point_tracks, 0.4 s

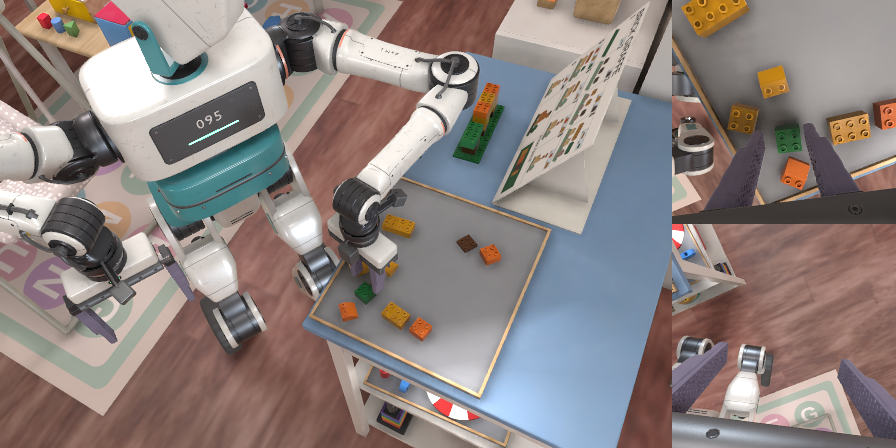R -308 147 961, 11 56 82, -86 47 -20, 128. L 62 106 1147, 11 55 83, 70 54 -46, 46. Camera 1829, -11 -55 -82
0: (118.1, 277.1, 0.862)
1: (189.3, 289.9, 0.976)
2: (106.4, 334.7, 0.946)
10: (362.0, 245.3, 1.047)
11: (379.0, 286.9, 1.131)
12: (354.5, 267.1, 1.162)

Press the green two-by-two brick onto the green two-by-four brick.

0: (118.2, 277.0, 0.862)
1: (189.4, 289.7, 0.976)
2: (106.6, 334.7, 0.946)
10: (358.3, 251.4, 1.043)
11: (375.4, 293.2, 1.126)
12: (351.2, 273.0, 1.157)
